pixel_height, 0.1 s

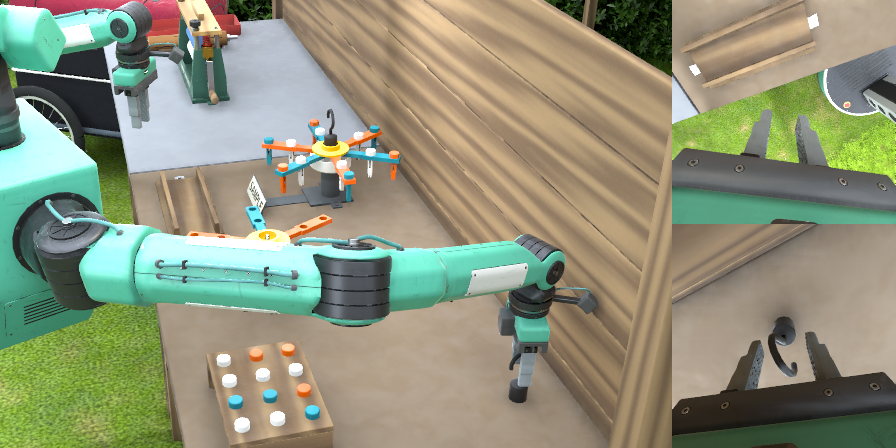R 316 975 1252, 0 100 1, 2 1 -100, 48. L -407 782 1842, 1 100 0, -25 0 -97, 28. Base. Camera 1038, 0 49 87, 100 -1 0

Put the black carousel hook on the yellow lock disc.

R519380036500500500500 L139118256500500500500 B500500500
